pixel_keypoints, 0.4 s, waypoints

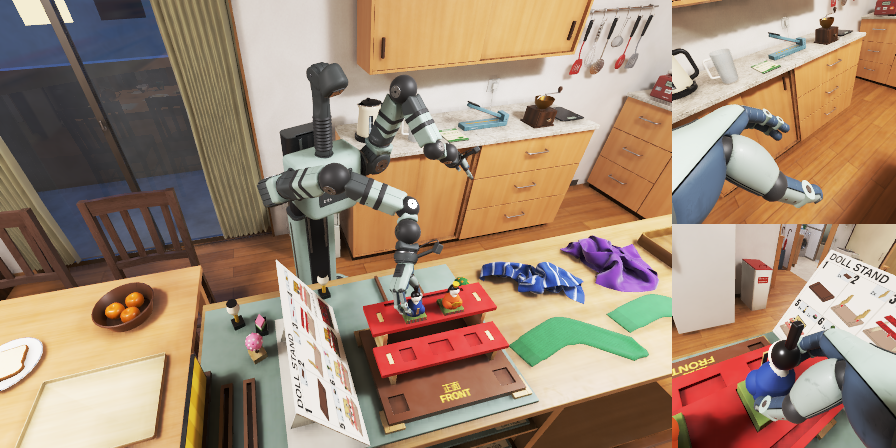R 208 220 917, 41 90 18, -72 44 -53, 38, tips 12 13 105, 20 62 105, 5 65 106, -9 36 47. L 516 -204 1334, 66 61 44, -4 62 -78, 66, tips 13 0 105, 20 -78 105, 5 -79 105, -9 -34 55. Base. Camera 942, -3 -79 -62

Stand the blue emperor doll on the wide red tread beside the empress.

R559565502581615498570630505t500505500i500498500m500497500r500499501 L615389500633430496627412503t500500500i500500500m500500500r500500500 B500500500
